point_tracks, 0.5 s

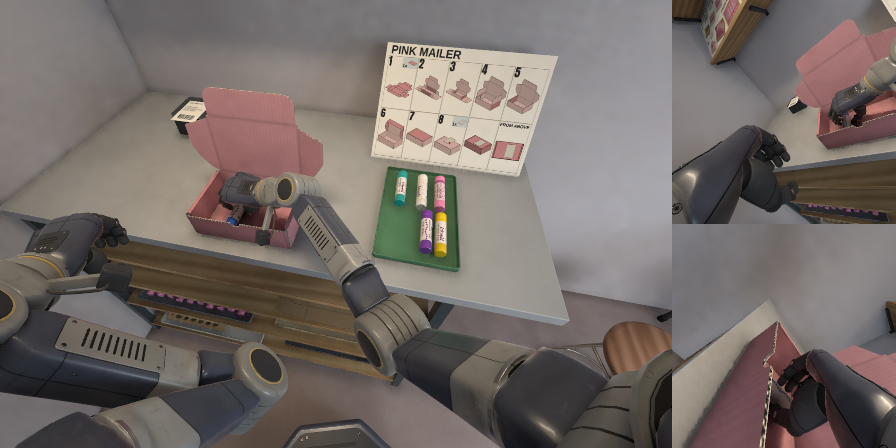R -238 -40 739, -28 25 93, -91 -38 -18, 26, tips 15 26 124, 21 67 125, 4 67 126, -12 61 122, -28 63 109. L -344 46 476, -10 32 94, 24 93 -29, 29, tips 15 -25 124, 21 -69 125, 4 -68 125, -12 -69 122, -27 -71 109. Base. Head -6 50. Camera 1417, 0 -64 -77
0: (237.3, 189.5, 0.628)
1: (247.1, 210.3, 0.743)
2: (229.2, 203.1, 0.735)
3: (0.015, 0.026, 0.124)
4: (0.021, 0.067, 0.125)
5: (0.004, 0.067, 0.126)
6: (-0.012, 0.061, 0.122)
7: (-0.028, 0.063, 0.109)
10: (59.3, 229.8, 0.362)
11: (118.0, 267.2, 0.469)
12: (116.9, 237.7, 0.483)
13: (0.015, -0.025, 0.124)
14: (0.021, -0.069, 0.125)
15: (0.004, -0.068, 0.125)
16: (-0.012, -0.069, 0.122)
17: (-0.027, -0.071, 0.109)
base: (0.000, 0.000, 0.000)
head: (-0.097, 0.871)

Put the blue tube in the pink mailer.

0: (237.5, 189.8, 0.629)
1: (252.0, 212.5, 0.746)
2: (224.4, 201.4, 0.734)
3: (0.015, 0.010, 0.124)
4: (0.021, 0.075, 0.125)
5: (0.004, 0.076, 0.125)
6: (-0.012, 0.075, 0.122)
7: (-0.028, 0.077, 0.109)
10: (59.4, 229.8, 0.362)
11: (118.0, 267.1, 0.468)
12: (116.9, 237.7, 0.482)
13: (0.015, -0.024, 0.124)
head: (-0.096, 0.870)
